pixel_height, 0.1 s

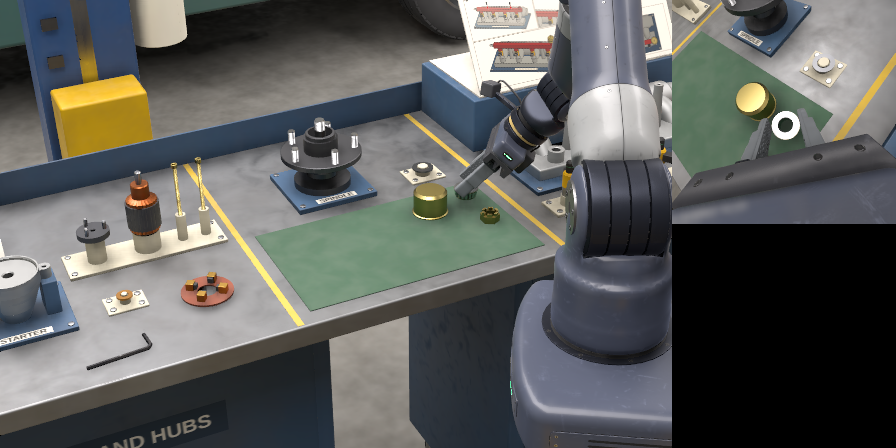R 177 871 1601, -64 75 17, 25 0 97, 40. Base. Camera 910, -2 51 86, 100 4 0

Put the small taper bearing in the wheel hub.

R457158078500503500490 B500500500
